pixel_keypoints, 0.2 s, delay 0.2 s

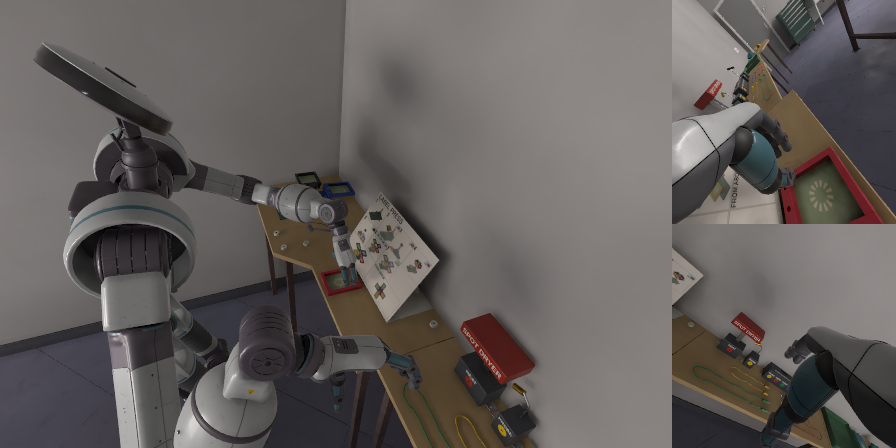R 70 307 635, 31 83 47, 93 -37 2, 119, tips 21 -14 152, 30 130 154, 6 130 155. L 42 197 1271, 14 78 61, -33 -55 77, 28, tips 21 -34 153, 34 -82 154, 9 -82 154. Base. Camera 1019, 3 -78 -62

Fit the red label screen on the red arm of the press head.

R518681500t500500500i500500500m500500500 L511554518508582513511593521t500500500 B500500500
